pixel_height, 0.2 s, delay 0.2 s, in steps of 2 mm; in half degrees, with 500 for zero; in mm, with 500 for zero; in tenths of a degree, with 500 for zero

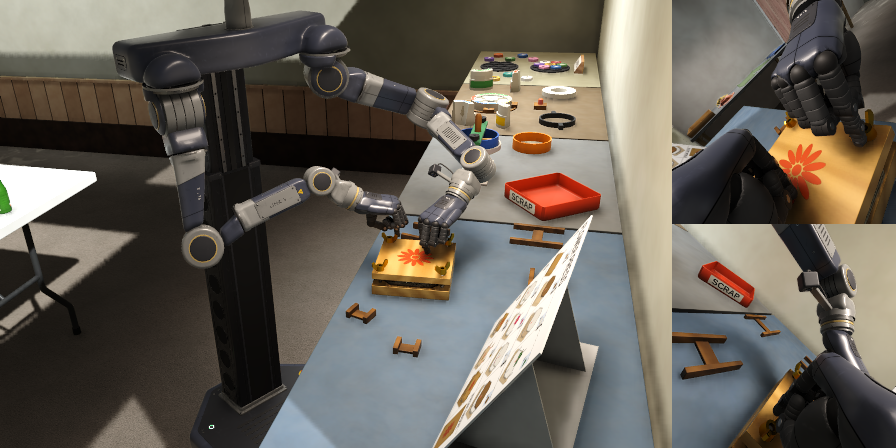R 111 726 1437, 34 94 3, 94 -34 5, 0, tips 21 44 80, 17 50 125, 6 44 75, -10 40 66, -22 39 60. L 178 739 1362, -19 97 -17, 71 25 66, 0, tips 21 -44 80, 19 -40 121, 6 -44 74, -10 -40 67, -22 -39 60. Base. Camera 1658, -2 44 90, 100 5 0

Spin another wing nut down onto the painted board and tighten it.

R395228470500501500500t500501500i500494498m500500500r500500501l500501500 L427254454501500499500t501500500i501503499m500501500r500500500l500500500 B500500500
